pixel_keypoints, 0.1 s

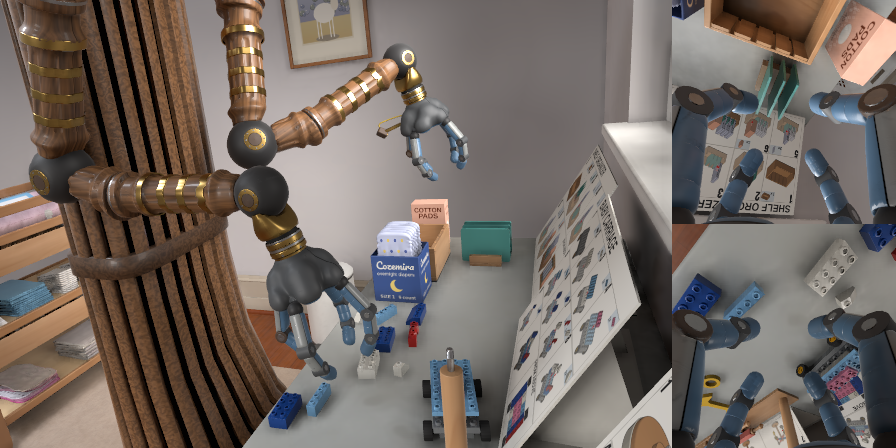R 4 205 797, 41 89 17, 85 -31 -42, 76, tips 0 -48 179, 48 0 179, 0 48 179, -48 0 179. L 275 -150 1267, 43 86 28, -63 6 78, 80, tips 0 50 179, 50 0 179, 0 -50 179, -50 0 179. Camera 526, -13 -95 -29

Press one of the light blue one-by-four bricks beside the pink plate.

R441595523453698518496682517t500500500i500500500m500500500r500500500 L588348500590416502623406498t500500500i500500500m500500500r500500500
